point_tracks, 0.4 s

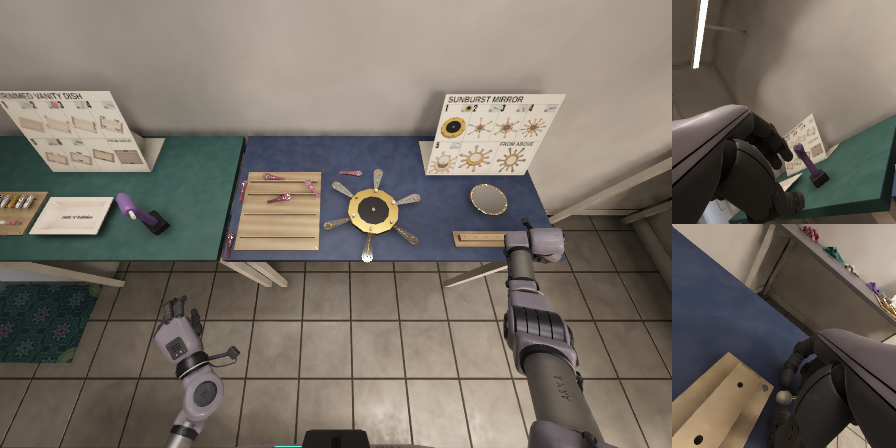R 701 102 827, -1 38 92, 100 -6 3, 11, tips 16 28 108, 22 64 109, 5 44 74, -11 40 66, -27 37 60. L -400 224 604, -44 -31 84, 37 79 49, 34, tips 15 -22 125, 23 -72 125, 5 -72 125, -11 -40 66, -27 -38 59. Base. Head 0 66. Camera 786, 0 -41 -91
0: (554.6, 240.6, 0.716)
1: (520.8, 250.9, 0.827)
2: (528.9, 250.4, 0.828)
3: (0.016, 0.028, 0.108)
4: (0.022, 0.064, 0.109)
5: (0.005, 0.044, 0.074)
6: (-0.011, 0.040, 0.066)
7: (-0.027, 0.037, 0.060)
10: (180.5, 339.6, 0.503)
11: (193.4, 312.3, 0.617)
12: (179.5, 299.9, 0.591)
13: (0.015, -0.022, 0.125)
14: (0.023, -0.072, 0.125)
15: (0.005, -0.072, 0.125)
16: (-0.011, -0.040, 0.066)
17: (-0.027, -0.038, 0.059)
base: (0.000, 0.000, 0.000)
head: (0.001, 1.150)

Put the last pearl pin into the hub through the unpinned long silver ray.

0: (554.4, 240.6, 0.717)
1: (521.7, 250.9, 0.827)
2: (527.9, 250.4, 0.828)
3: (0.016, 0.033, 0.108)
4: (0.022, 0.060, 0.109)
10: (180.4, 339.6, 0.503)
11: (193.4, 312.3, 0.617)
12: (179.4, 299.9, 0.590)
17: (-0.027, -0.038, 0.058)
